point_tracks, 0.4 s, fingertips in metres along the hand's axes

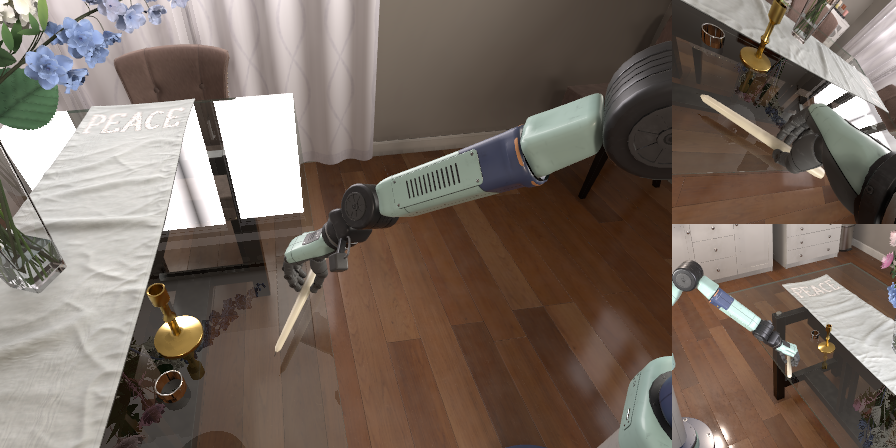R -58 121 790, -1 77 64, -97 -17 20, 14, tips 16 33 124, 21 62 126, 4 62 125, -12 64 122, -27 75 109. Camera 667, -2 -74 -67
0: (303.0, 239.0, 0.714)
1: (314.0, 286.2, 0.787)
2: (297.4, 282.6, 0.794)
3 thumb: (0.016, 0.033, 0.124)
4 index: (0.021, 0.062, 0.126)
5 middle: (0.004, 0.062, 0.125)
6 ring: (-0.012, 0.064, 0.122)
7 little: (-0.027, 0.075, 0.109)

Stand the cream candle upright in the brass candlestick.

0: (298.1, 194.3, 0.684)
1: (293.0, 257.5, 0.727)
2: (282.9, 254.1, 0.732)
3 thumb: (0.016, 0.039, 0.123)
4 index: (0.021, 0.059, 0.125)
5 middle: (0.004, 0.059, 0.124)
